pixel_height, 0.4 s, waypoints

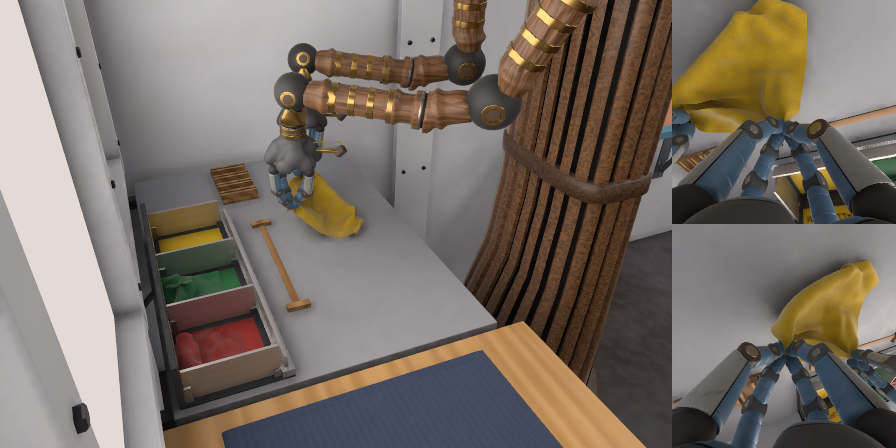R -108 707 1378, -5 94 -34, -51 -32 -80, 8, tips 0 -12 180, 14 1 182, 1 15 181, -9 -1 179. L -117 703 1203, -6 99 9, 68 11 -73, 1, tips 0 8 178, 11 1 181, -1 -13 182, -12 2 180. Base. Camera 794, -1 54 84, 100 2 0

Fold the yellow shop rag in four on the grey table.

R291151152502508506492t500515491i475498485m499478487r518500489 L297184153515481515499t500489494i477499486m501525485r521498487 B500500500
